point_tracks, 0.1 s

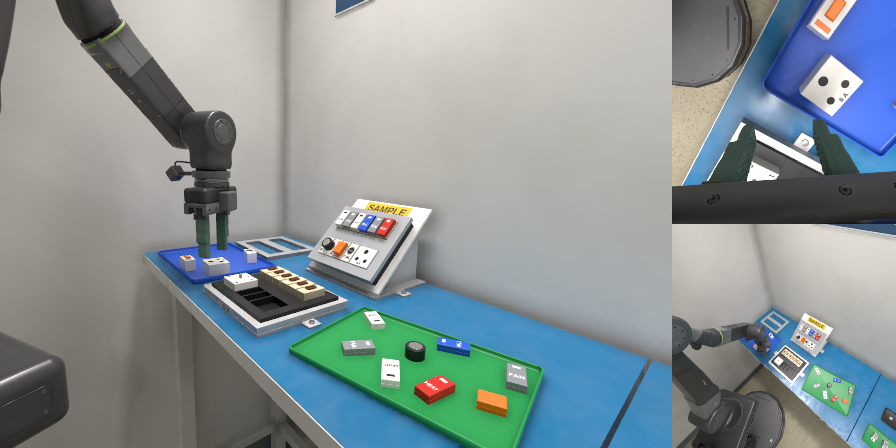R -244 47 686, -3 98 17, 22 -16 96, 52. Camera 248, 4 -98 -17
0: (210.9, 186.2, 0.665)
1: (202.0, 250.9, 0.651)
2: (222.4, 242.7, 0.720)

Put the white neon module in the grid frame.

0: (197.1, 184.6, 0.701)
1: (195.8, 246.2, 0.688)
2: (201.6, 238.2, 0.757)
